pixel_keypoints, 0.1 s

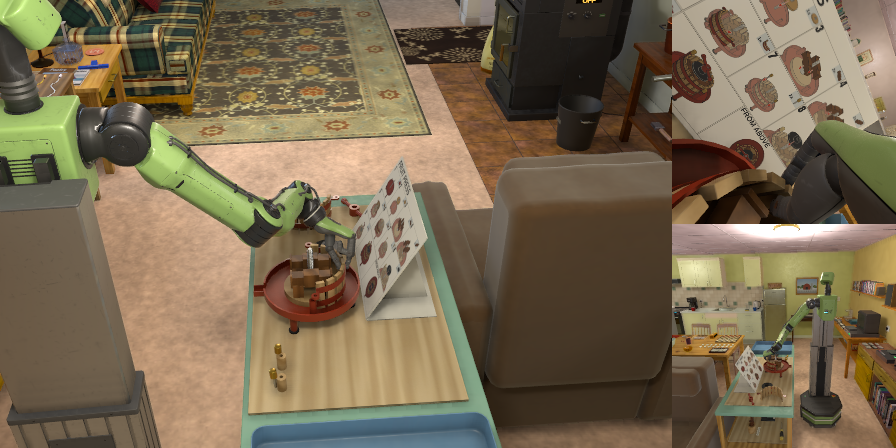R 20 108 1860, 11 98 14, 99 -11 5, 0, tips 15 36 124, 17 55 126, 6 45 63, -10 43 56. Base. Camera 1292, -1 -82 -57

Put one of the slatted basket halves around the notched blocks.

R500494500501561500508559500t503533484i506469483m500500500r500500500 B500500500
